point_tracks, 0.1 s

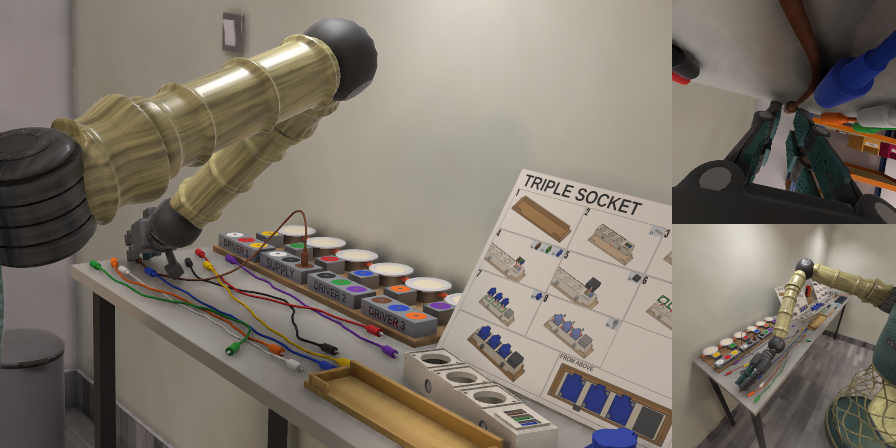R -370 42 2082, -44 19 88, -89 7 -46, 18. Camera 1422, 4 -97 -24
0: (157.1, 233.4, 1.976)
1: (148.0, 244.3, 2.090)
2: (128.4, 245.9, 2.073)

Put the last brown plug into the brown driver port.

0: (156.8, 235.3, 1.977)
1: (147.7, 246.0, 2.091)
2: (128.2, 247.6, 2.074)
